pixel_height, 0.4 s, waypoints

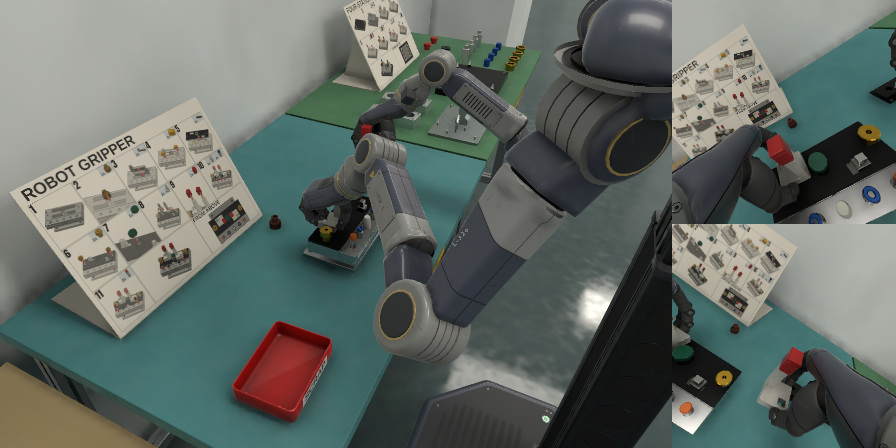R 86 567 983, -6 99 -14, -92 0 40, 32, tips 15 22 124, 24 69 125, 7 69 125, -11 43 56, -22 42 51. L -11 608 787, 5 99 14, 90 1 -43, 33, tips 15 -22 124, 24 -70 125, 6 -71 125, -10 -43 56, -22 -42 51. Base. Camera 701, 0 62 79, 100 -1 0

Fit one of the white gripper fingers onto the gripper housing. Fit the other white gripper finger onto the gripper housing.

R371153135500500500485t502525493i499487496m499488496r501499500l500500500 L328219095500500499510t500506500i500495500m500495500r500500500l500500500 B500501500
